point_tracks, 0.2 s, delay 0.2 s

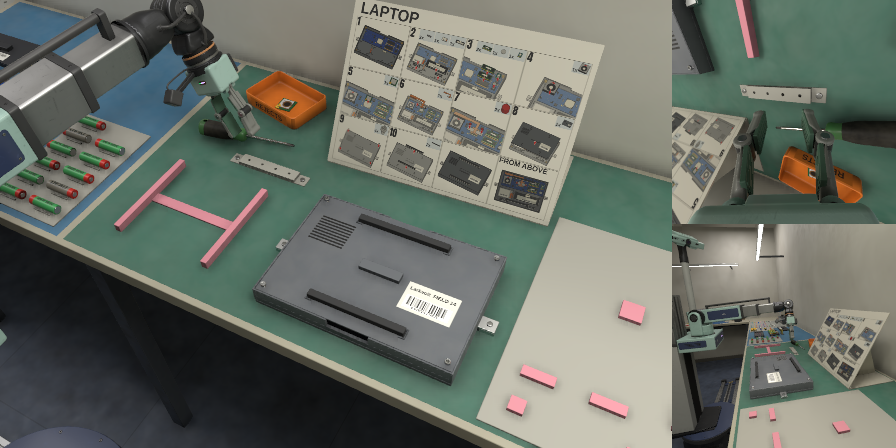R -174 -179 1179, 41 77 49, -74 -4 67, 42. Base. Camera 820, -6 -67 -74
0: (208.2, 69.1, 1.120)
1: (251.7, 125.6, 1.158)
2: (230.5, 127.5, 1.200)
base: (0.000, 0.000, 0.000)

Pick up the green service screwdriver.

0: (179.5, 60.2, 1.160)
1: (232.9, 103.6, 1.211)
2: (206.9, 122.9, 1.209)
